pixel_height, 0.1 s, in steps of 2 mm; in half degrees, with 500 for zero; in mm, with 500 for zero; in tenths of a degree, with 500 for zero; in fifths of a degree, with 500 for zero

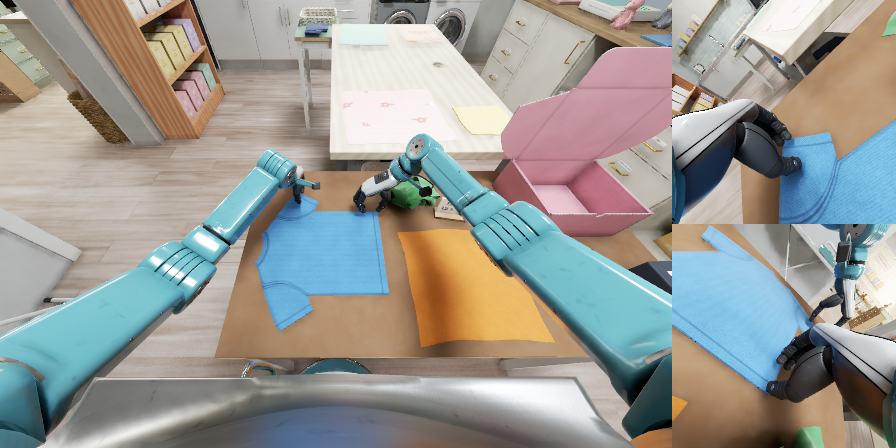R 108 531 439, 0 100 0, -100 0 1, 30, tips 15 24 124, 21 69 125, 4 70 125. L -117 531 495, 0 100 0, 0 0 -100, 30, tips 15 -24 124, 21 -69 125, 4 -70 125. Base. Head 0 54. Camera 1364, 0 81 58, 100 0 0

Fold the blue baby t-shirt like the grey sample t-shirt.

R370208415500499500499t500500501i500500500m500500500 L299194416500500500499t500500501i500500500m500501500 B500500500
